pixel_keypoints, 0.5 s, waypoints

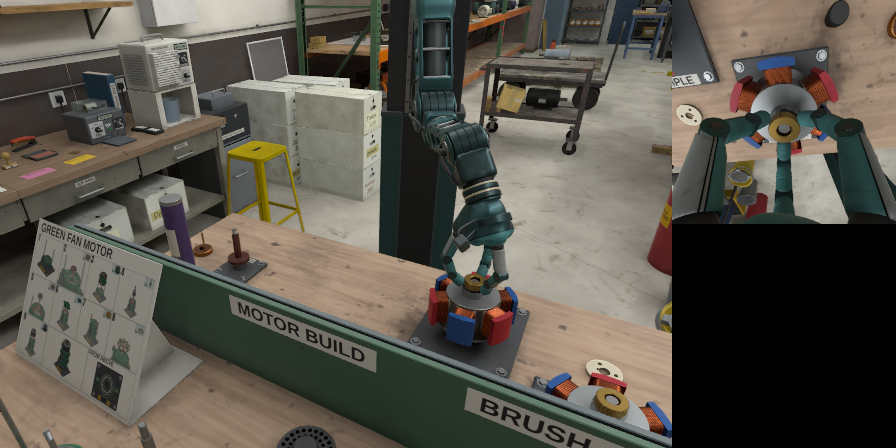R 254 100 819, 3 88 48, -38 -43 82, 37, tips 0 -27 152, 23 13 152, -23 13 152. Base. Camera 1383, -3 -88 -47

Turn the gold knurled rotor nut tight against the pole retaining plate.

R646494500656582524618579476t500496500i505502500m496503500 B500500500
